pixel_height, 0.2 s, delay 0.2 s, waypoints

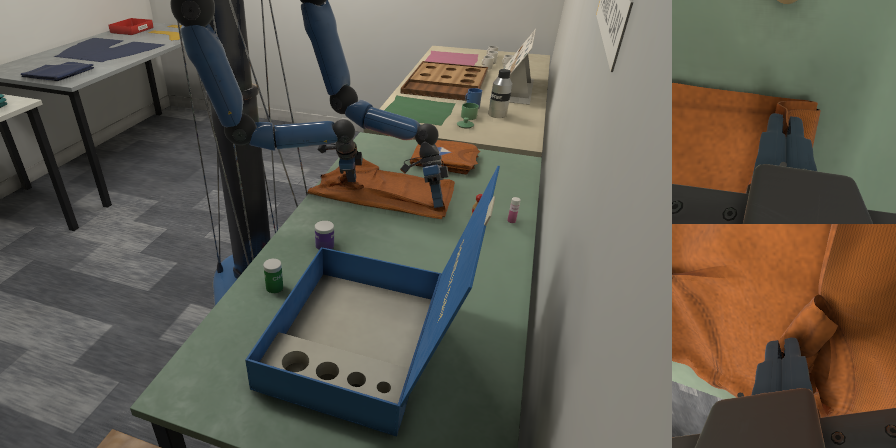R 48 843 1574, 14 92 35, -13 37 -92, 4. L 325 851 1406, 17 84 -51, -32 -44 -84, 5. Base. Camera 881, 0 55 83, 100 1 0

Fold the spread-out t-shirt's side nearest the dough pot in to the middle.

R350178034494500502502 L437205026498500501502 B500500500
